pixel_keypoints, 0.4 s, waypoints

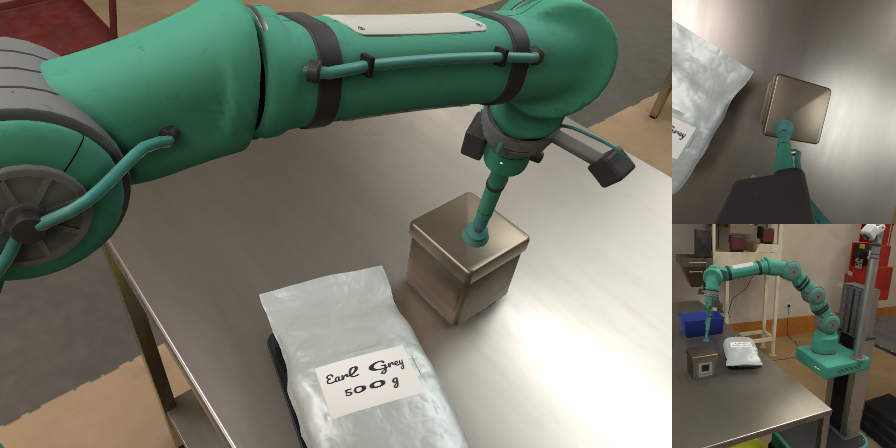R 174 15 731, 2 49 87, 50 -76 41, 40. Camera 1543, 2 -72 -69

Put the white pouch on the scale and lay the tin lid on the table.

R652468534630550541636532518
